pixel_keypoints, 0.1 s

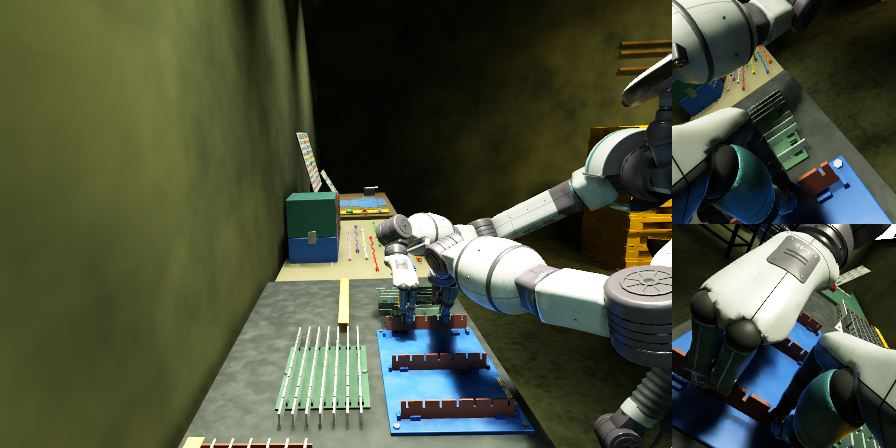R 197 256 1197, 3 99 13, -3 13 -99, 0, tips 22 49 152, 25 66 154, 9 56 79. L 295 253 1192, 4 96 27, -2 27 -96, 0, tips 22 -50 153, 25 -68 155, 9 -56 79. Base. Camera 558, -4 -98 -20

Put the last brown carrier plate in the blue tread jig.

R569574500569635501570639501t505533484i507467482m500500500 L607577500605639501604633501t504466483i507535481m500500500 B500500500
